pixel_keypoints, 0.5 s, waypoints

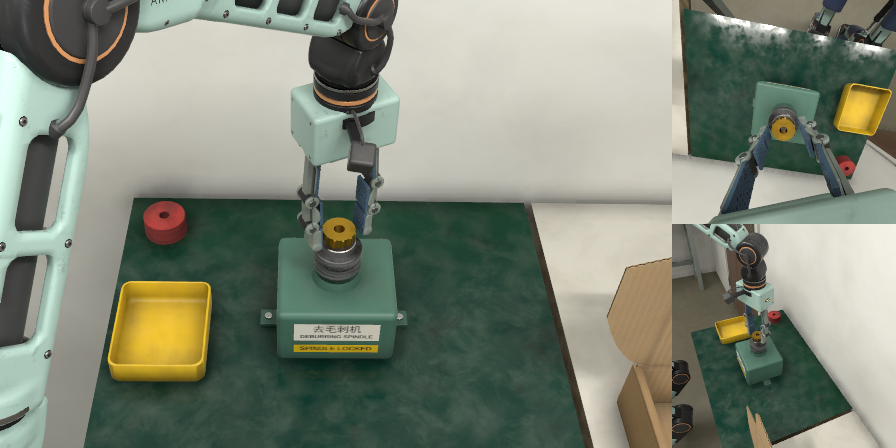R 3 -1 1011, -3 71 71, -90 29 -33, 49. Camera 879, 4 -71 -70

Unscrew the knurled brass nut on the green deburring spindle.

R506375500519499488484496511
